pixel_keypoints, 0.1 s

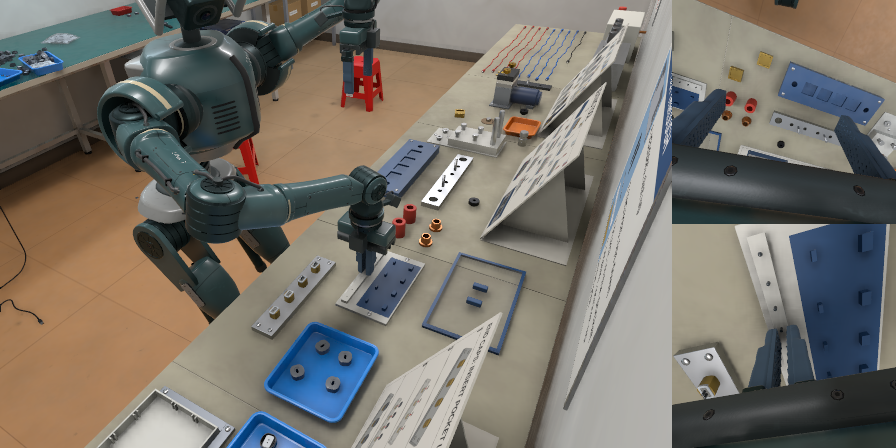R 64 94 1030, 3 80 60, 86 29 -43, 8. L 53 -337 1113, 3 80 60, 39 -56 73, 110. Base. Camera 725, -3 -80 -60

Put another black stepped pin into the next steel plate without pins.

R529497499524561498533565501 L521202500
